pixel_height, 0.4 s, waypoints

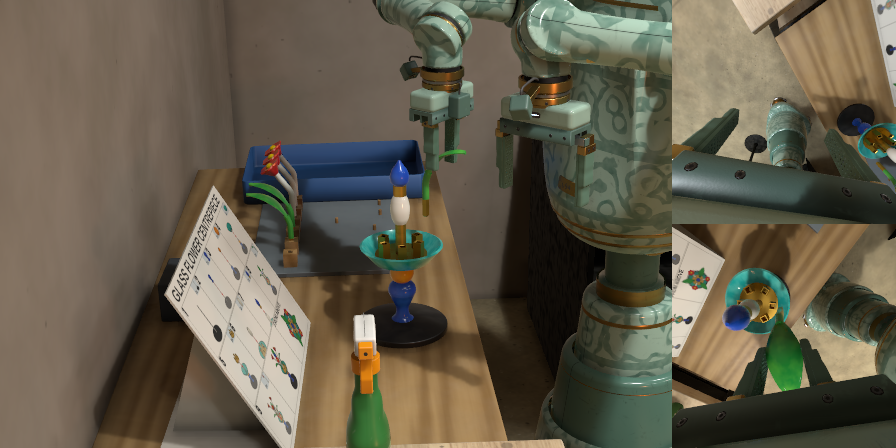R 150 542 1637, -1 100 0, 67 1 74, 40. L 257 486 1330, 1 100 0, -71 0 70, 110. Base. Camera 847, -2 37 93, 100 4 0

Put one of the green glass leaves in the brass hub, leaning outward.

R443171296499473500492 L542186361 B500500500
